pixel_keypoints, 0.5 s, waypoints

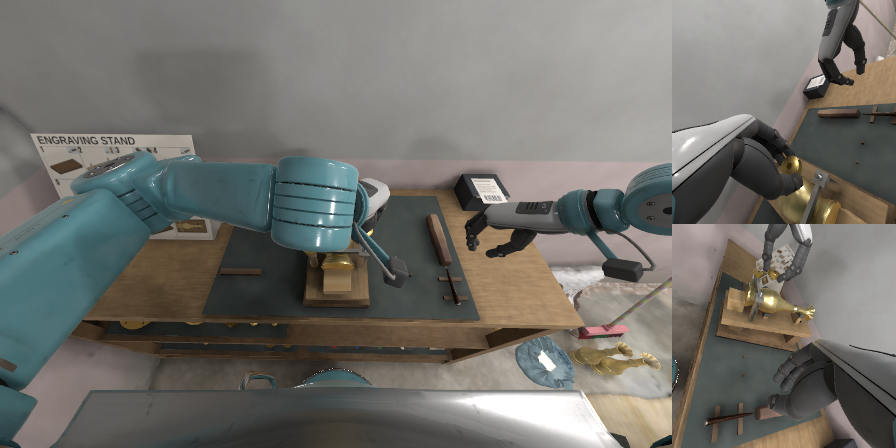R 291 46 443, 0 62 79, -76 -51 40, 16, tips 16 31 124, 24 62 125, 7 62 125. L 50 6 396, 1 49 87, -50 76 -42, 22, tips 16 -26 124, 24 -64 126, 6 -63 125. Base. Head 0 52. Camera 580, 0 -61 -79

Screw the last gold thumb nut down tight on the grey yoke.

R685472500657542497635525502t500499500i500500500m500500500 L540464535527531533533513517t502484496i499508498m500506498 B500500500
